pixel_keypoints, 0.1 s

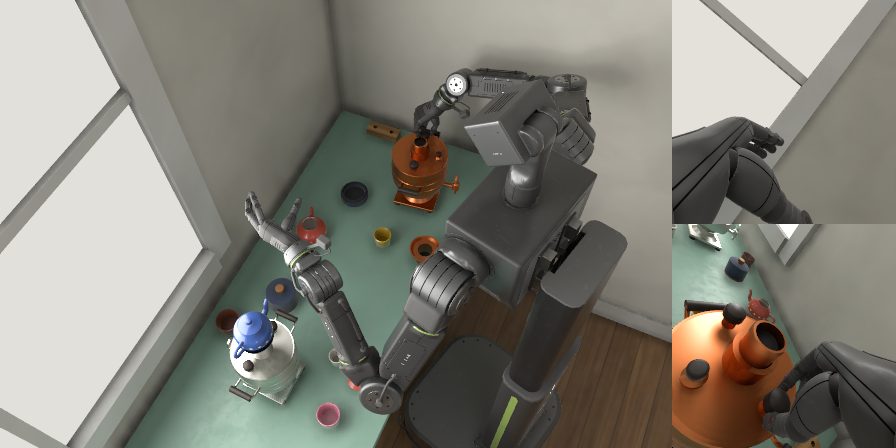R 264 -266 1946, 7 54 84, -98 19 -4, 12, tips 12 21 105, 13 55 105, 5 37 59, -8 33 53, -18 33 48. L -126 -51 1365, -2 -85 52, 98 9 19, 81, tips 13 10 103, 18 -89 104, 3 -90 105, -11 -90 102, -24 -88 86. Base. Camera 1748, -9 -53 -84

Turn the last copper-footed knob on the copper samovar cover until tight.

R589323500595363500581367500t501496500i499505500m500500500r500500499l500500500 L437537500 B500500500
